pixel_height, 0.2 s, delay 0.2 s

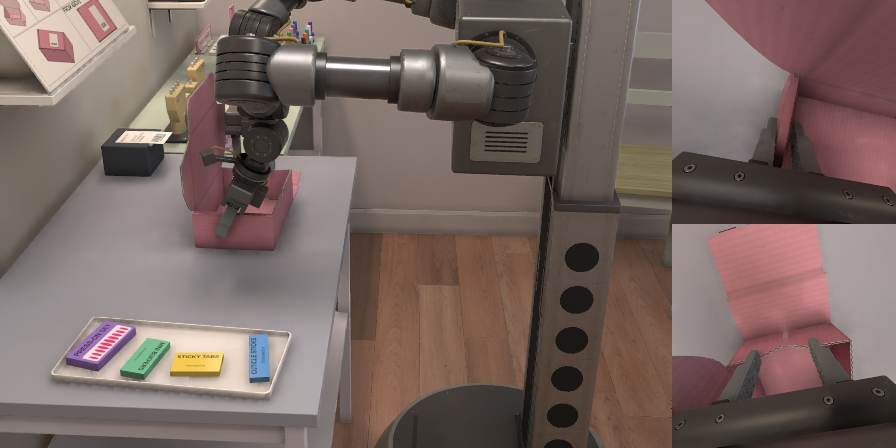R -183 717 1748, -1 100 0, 99 1 -12, 61. L -228 754 1523, -44 89 7, 12 -2 99, 19. Base. Camera 798, -1 44 90, 100 2 0

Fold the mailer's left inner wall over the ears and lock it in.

R253165078499500499501 L221228039499500500491 B500500500
